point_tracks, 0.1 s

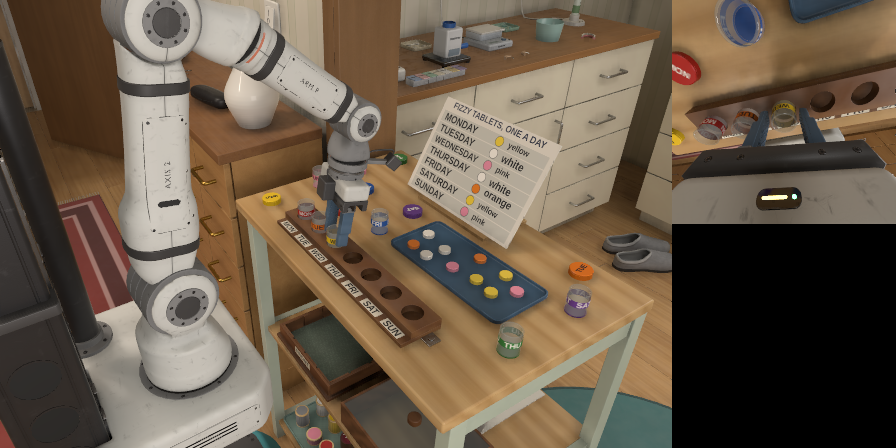R 0 16 1048, -14 87 48, 39 49 -78, 43. Base. Camera 627, -2 -84 -54
0: (344.7, 172.9, 0.990)
1: (328.7, 223.0, 1.072)
2: (342.0, 240.2, 1.023)
base: (0.000, 0.000, 0.000)

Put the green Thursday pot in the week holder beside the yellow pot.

0: (344.8, 166.9, 0.983)
1: (328.1, 217.0, 1.068)
2: (342.8, 235.7, 1.014)
